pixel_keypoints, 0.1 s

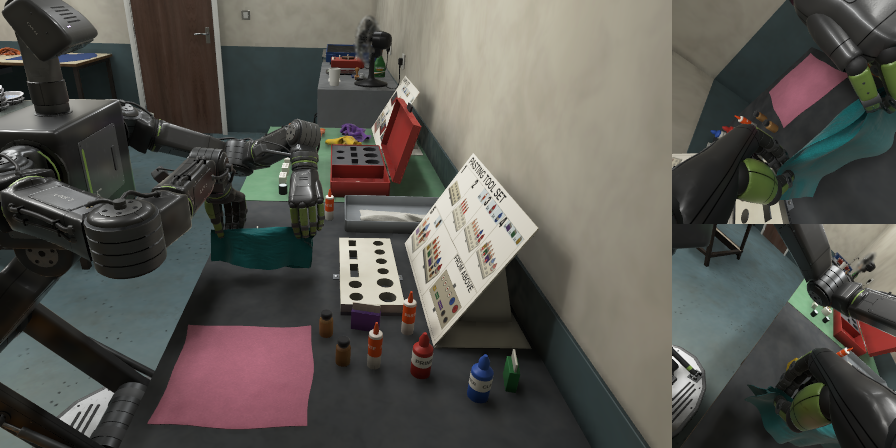R -260 19 1073, -1 90 44, -1 -44 90, 4, tips 16 42 121, 21 60 124, 4 62 124, -12 60 122, -28 61 109. L -81 15 1091, 3 90 44, -3 -43 90, 0, tips 16 -44 122, 21 -60 125, 4 -59 125, -12 -56 122, -27 -58 109. Base. Camera 620, 2 -90 -44

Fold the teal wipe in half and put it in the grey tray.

R379415493383493496385488490t501503499i500497499m500500500r500499500l500500500 L460415488464485491464493485t500495498i500504499m500502499r500500500l500501500 B500500500
